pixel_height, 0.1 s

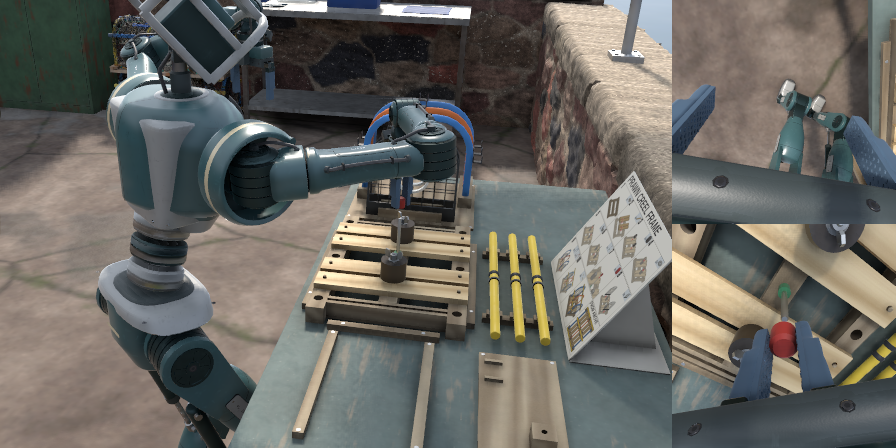R 160 633 1463, 0 100 0, 82 0 58, 21. L -210 468 1789, 0 100 -1, 80 -1 -61, 110. Base. Camera 826, 1 43 90, 100 -2 0

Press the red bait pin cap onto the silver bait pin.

R400206179500500500479 L252090359 B500500500
